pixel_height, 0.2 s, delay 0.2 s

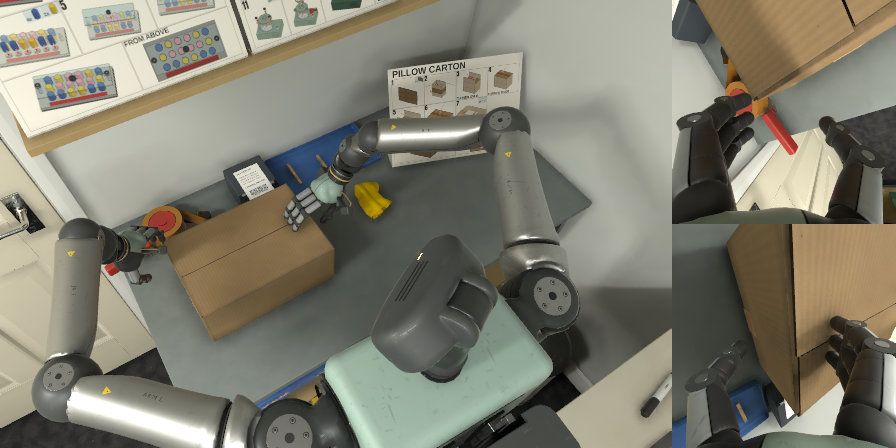R -62 1128 769, -48 83 -28, -71 -56 -43, 94, tips 0 -52 146, 23 59 146, 0 60 147, -23 58 146. L -445 1099 640, 11 91 41, -8 42 -90, 76, tips 0 51 145, 23 -44 147, 0 -43 146, -23 -44 147. Camera 1258, 0 83 56, 100 -1 0

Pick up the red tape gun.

R309220124501500498497t500500500i500496501m500498501r500495501 L136246118495430505481t500488500i500509500m500507500r500508500
